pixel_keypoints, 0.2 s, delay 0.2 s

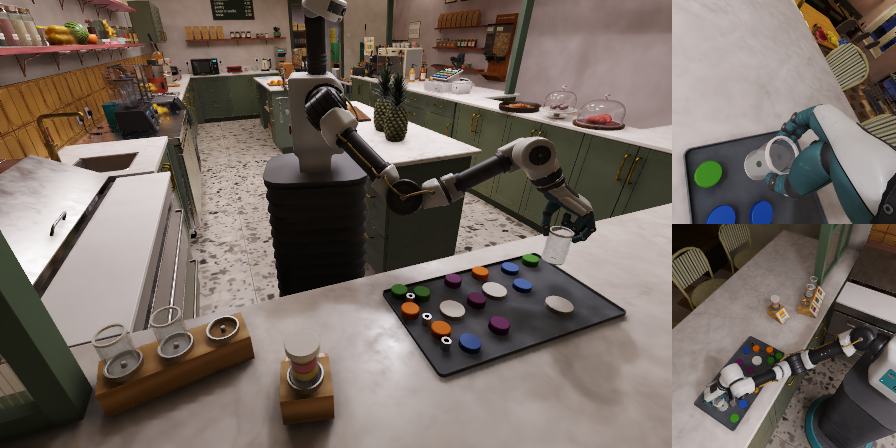R 556 24 831, 3 88 48, 90 18 -39, 44, tips 15 16 125, 23 75 126, 6 75 125, -10 40 59, -21 41 54. Base. Camera 580, -2 -88 -48

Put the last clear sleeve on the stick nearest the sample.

R732396448704467449728472457t501515498i499492499m500493498r500501498l500501498 B500500500
